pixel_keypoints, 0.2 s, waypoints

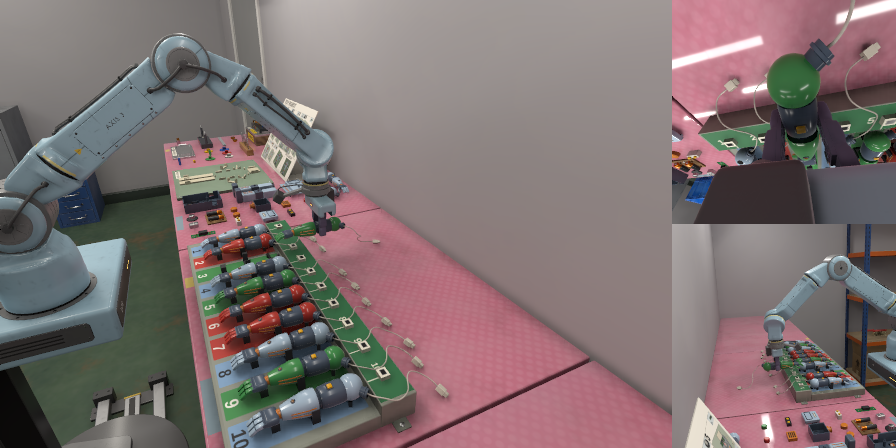R -48 3 989, 1 90 43, 40 39 -83, 31. Base. Camera 492, -3 -90 -44

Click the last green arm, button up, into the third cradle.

R458441482459506470462511495
